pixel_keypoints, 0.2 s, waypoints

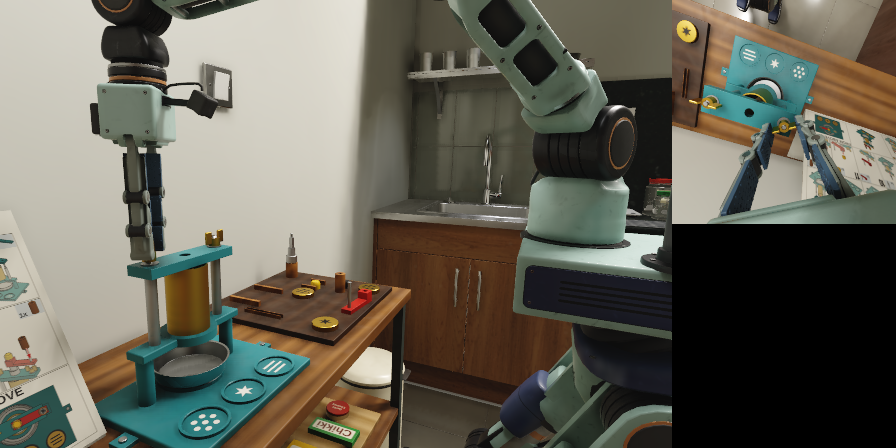R -240 18 518, -2 99 17, 13 17 -98, 37. Base. Camera 339, 1 -99 -17

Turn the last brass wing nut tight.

R307378501315519467310523536 B500500500
